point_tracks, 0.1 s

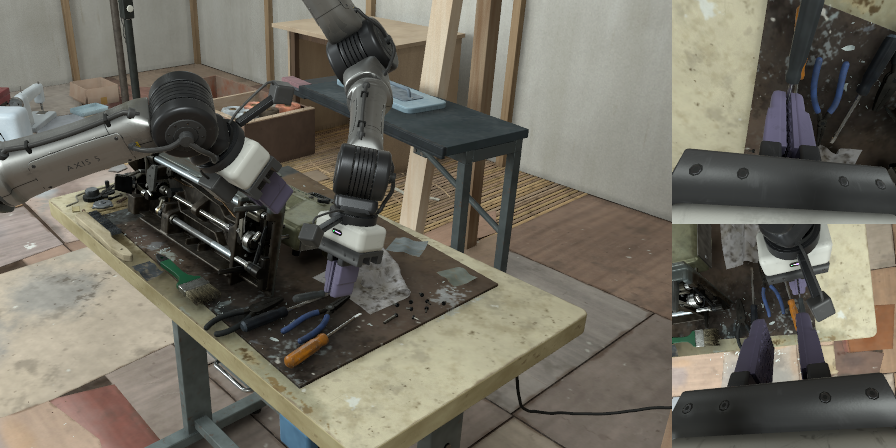R -85 -40 914, 50 48 72, 67 32 -67, 24. L 5 91 1037, -18 95 26, -70 -31 65, 3. Camera 640, 1 -90 -43
0: (211.5, 140.1, 0.828)
1: (259.2, 187.4, 0.929)
2: (279.9, 197.3, 0.899)
10: (353.8, 207.4, 1.005)
11: (332.9, 282.3, 1.044)
12: (343.6, 288.0, 1.029)

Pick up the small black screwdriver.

0: (216.1, 144.4, 0.834)
1: (263.0, 191.0, 0.935)
2: (283.7, 200.9, 0.905)
10: (360.9, 193.7, 1.015)
11: (330.5, 268.9, 1.038)
12: (339.9, 273.9, 1.025)
